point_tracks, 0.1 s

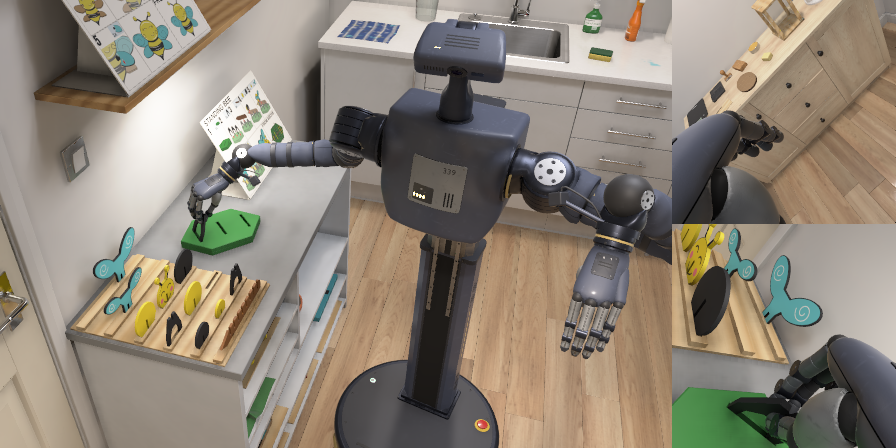R -395 -17 1909, -29 84 45, -74 10 -66, 2, tips 15 38 124, 21 55 125, 4 54 125, -13 52 122, -27 50 110. L 399 164 1072, -2 80 60, 46 -52 71, 96, tips 15 12 123, 21 -106 124, 4 -106 125, -13 -107 122, -28 -104 102. Base. Camera 1223, 2 -80 -60
0: (209.6, 181.7, 1.855)
1: (204.6, 216.8, 1.916)
2: (198.1, 217.5, 1.902)
3: (0.015, 0.038, 0.124)
4: (0.021, 0.055, 0.125)
5: (0.004, 0.054, 0.125)
6: (-0.013, 0.052, 0.122)
7: (-0.027, 0.050, 0.110)
10: (594.0, 266.6, 1.000)
11: (582.2, 300.3, 1.113)
12: (568.4, 344.7, 1.030)
13: (0.015, 0.012, 0.123)
14: (0.021, -0.106, 0.124)
15: (0.004, -0.106, 0.125)
16: (-0.013, -0.107, 0.122)
17: (-0.028, -0.104, 0.102)
base: (0.000, 0.000, 0.000)

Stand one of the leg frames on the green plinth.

0: (205.6, 182.8, 1.844)
1: (202.9, 217.0, 1.912)
2: (196.8, 218.1, 1.900)
3: (0.015, 0.050, 0.120)
4: (0.021, 0.048, 0.123)
5: (0.004, 0.052, 0.124)
6: (-0.012, 0.051, 0.121)
7: (-0.027, 0.051, 0.110)
10: (594.1, 266.7, 1.000)
11: (582.2, 300.5, 1.113)
12: (568.4, 344.9, 1.030)
